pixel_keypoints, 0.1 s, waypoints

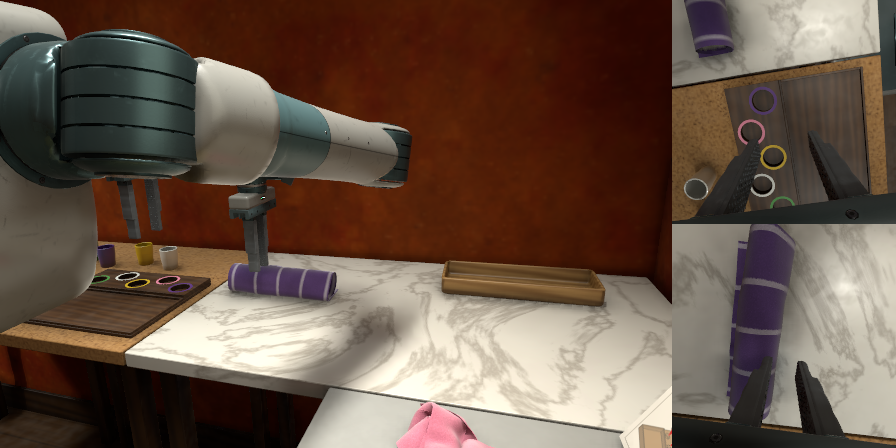R -175 89 1025, 4 97 24, -31 24 -92, 29. L -428 11 1018, 4 97 25, -31 25 -92, 60. Base. Camera 422, -4 -97 -25

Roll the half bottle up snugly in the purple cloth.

R421488513430558516419570510 L302427500 B500500500
